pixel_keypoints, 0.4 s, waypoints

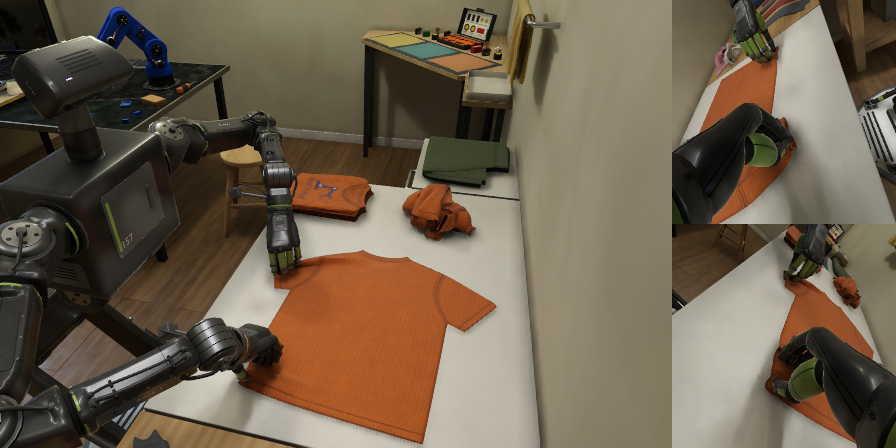R -164 279 953, 3 80 59, 33 -57 75, 28, tips 15 28 123, 21 71 125, 4 71 125, -12 70 122, -28 72 109. L -141 107 1204, 1 83 55, -12 -55 83, 0, tips 15 -53 119, 23 -58 127, 3 -55 125, -12 -48 122, -28 -50 109. Base. Camera 776, -2 -83 -56

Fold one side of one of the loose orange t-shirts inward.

R406653503412722513418710491t502526492i500484496m500491497r500494500l500494500 L438504500442561501442568501t506474483i497527486m502512494r500500500l500500500 B500500500
